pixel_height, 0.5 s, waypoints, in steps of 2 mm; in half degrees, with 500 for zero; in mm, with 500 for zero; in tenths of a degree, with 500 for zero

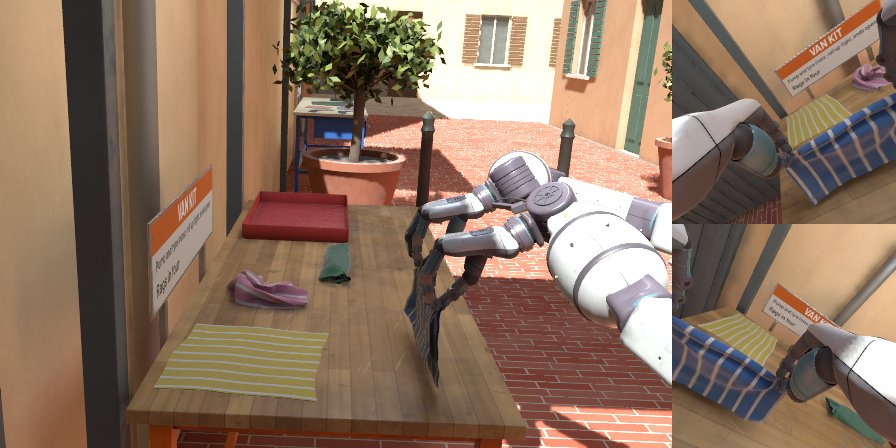R 207 434 1375, -31 95 0, -95 -31 0, 0, tips 22 51 152, 30 69 154, 6 66 153. L 205 433 1139, -32 95 0, 95 32 0, 0, tips 22 -52 152, 30 -70 155, 6 -66 153. Base. Camera 1459, 1 26 97, 100 -4 0

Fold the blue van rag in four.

R420267503501500499500t501513495i500489496m500498499 L434308504499500498501t501488496i500512496m500502499 B500500500
